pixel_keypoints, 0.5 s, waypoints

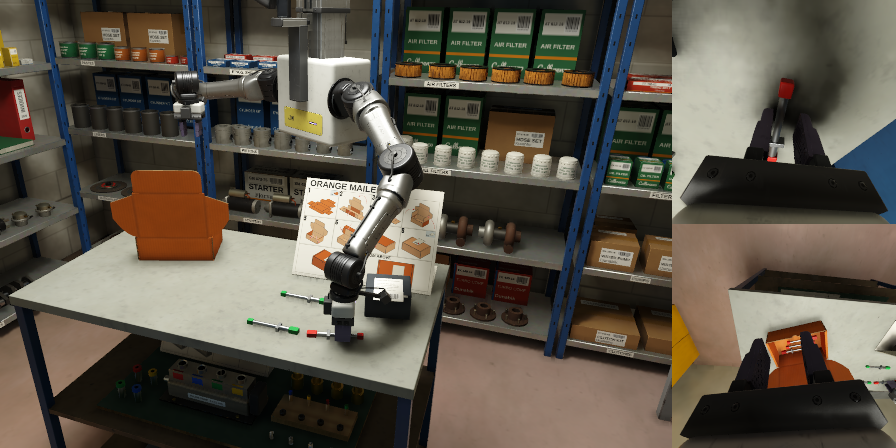R -509 -322 1820, -2 92 39, 100 4 -4, 40. L 17 265 1271, -2 92 40, -6 40 -92, 28. Base. Camera 759, 2 -92 -39

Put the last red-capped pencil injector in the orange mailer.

R352311500347362500364363500 L507599502506667509506658494 B500500500
